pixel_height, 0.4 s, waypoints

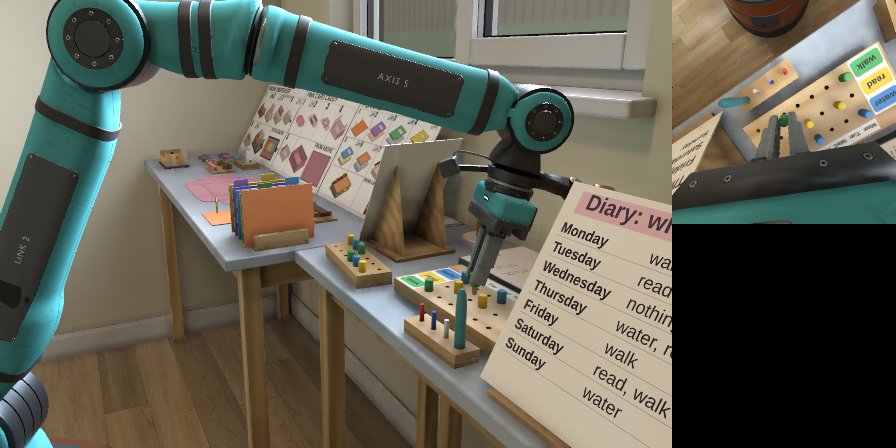R 194 308 793, -28 96 -2, -8 -1 100, 12. Camera 404, 0 28 96, 100 2 0

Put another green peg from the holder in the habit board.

R478292068499499499488
